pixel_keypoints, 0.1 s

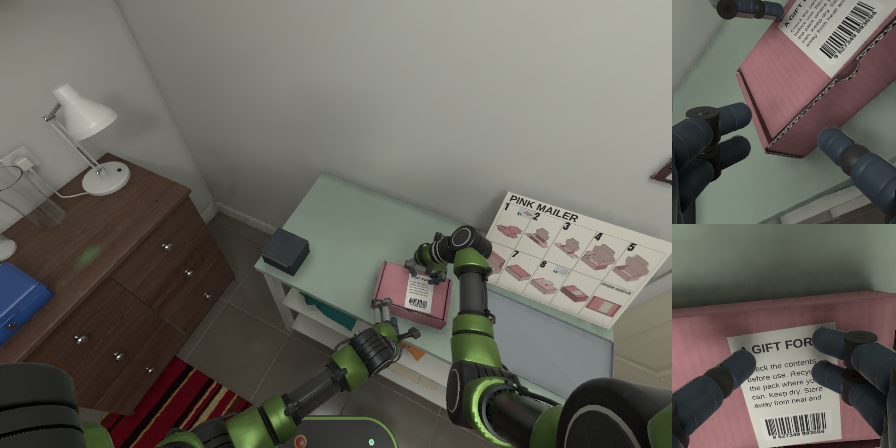R 263 155 982, 3 55 83, 95 25 -20, 34, tips 0 -26 146, 12 26 147, -12 25 146. L 147 244 893, 21 -37 91, 42 87 26, 41, tips 0 30 145, 12 -28 147, -12 -28 146. Base. Head 0 54. Camera 987, -1 -57 -82

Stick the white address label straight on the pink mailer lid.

R592553510575576509595584508t500500500i500499500m500500500 L529664492541642496524604497t500514500i500485500m500486500 B500500500
